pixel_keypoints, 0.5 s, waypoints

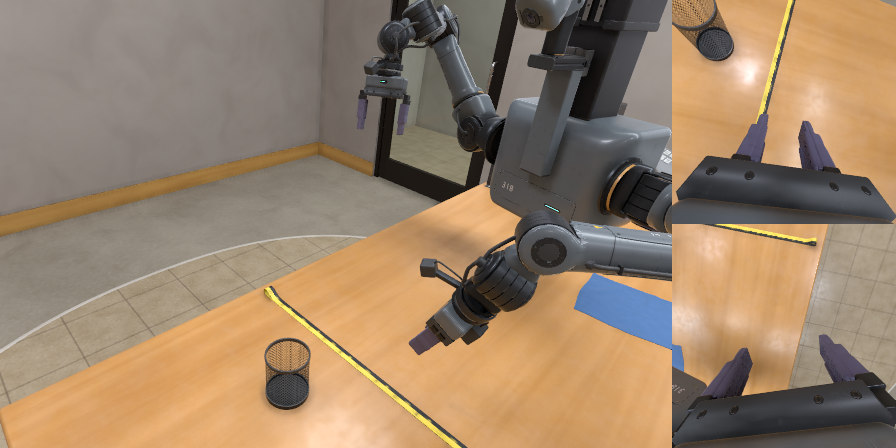R 112 -244 1077, -12 95 28, -91 -21 34, 94. L 162 202 764, -39 58 72, 67 -36 65, 44. Base. Camera 669, 6 -88 -48

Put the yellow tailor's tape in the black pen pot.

R550280500 L608706513580726510559754512 B500500500
